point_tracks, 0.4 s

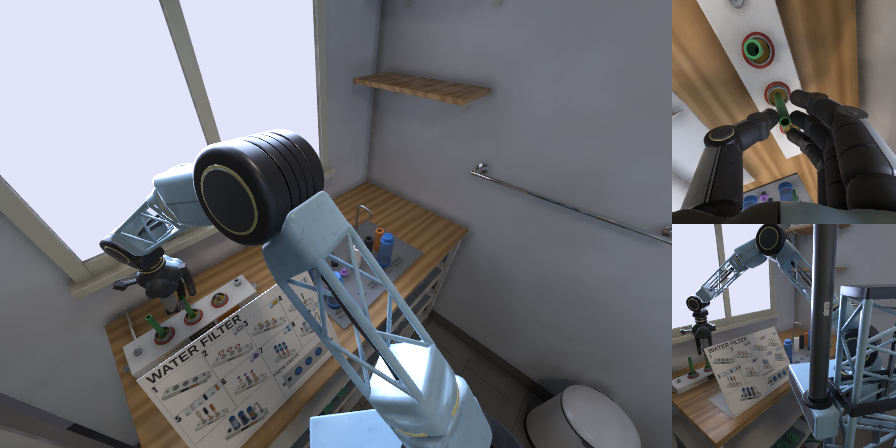R -473 226 774, -6 68 73, -35 -70 62, 13, tips 0 -19 176, 30 16 178, 0 18 179, -30 16 178. Base. Camera 1637, 0 -77 -64
0: (162.1, 276.8, 0.686)
1: (179.3, 302.3, 0.763)
2: (179.5, 292.7, 0.784)
3: (0.000, -0.019, 0.176)
4: (0.030, 0.016, 0.178)
5: (0.000, 0.018, 0.179)
6: (-0.030, 0.016, 0.178)
base: (0.000, 0.000, 0.000)

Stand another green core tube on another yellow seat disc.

0: (162.2, 276.7, 0.686)
1: (179.4, 302.6, 0.763)
2: (179.7, 292.3, 0.785)
3: (0.000, -0.020, 0.176)
4: (0.030, 0.018, 0.178)
5: (0.000, 0.019, 0.179)
6: (-0.030, 0.017, 0.178)
